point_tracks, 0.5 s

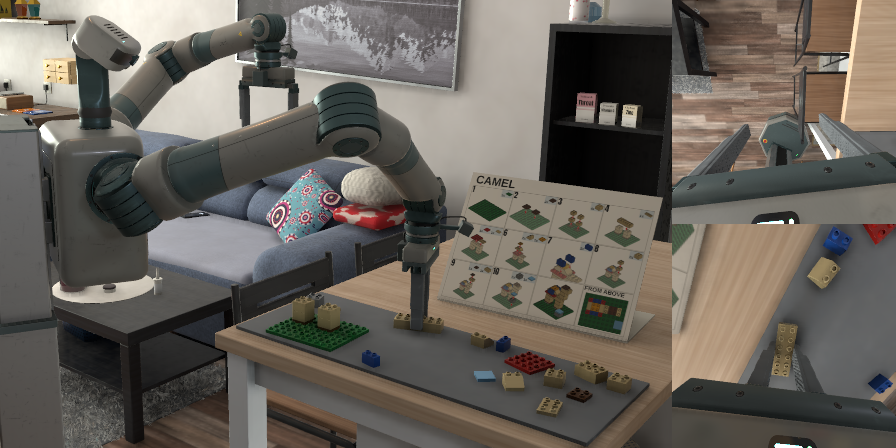R 166 192 1738, -1 97 26, -31 24 -92, 30. L -168 -225 2171, -1 97 25, 86 14 -49, 128. Base. Camera 1546, 1 -97 -26
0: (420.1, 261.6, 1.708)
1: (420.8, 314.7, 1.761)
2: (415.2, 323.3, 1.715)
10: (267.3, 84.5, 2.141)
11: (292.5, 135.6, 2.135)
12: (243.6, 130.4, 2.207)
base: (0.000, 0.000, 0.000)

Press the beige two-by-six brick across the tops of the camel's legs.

0: (402.2, 244.2, 1.697)
1: (402.0, 300.7, 1.737)
2: (398.6, 303.8, 1.719)
10: (267.4, 84.5, 2.141)
11: (292.6, 135.7, 2.135)
12: (243.7, 130.4, 2.207)
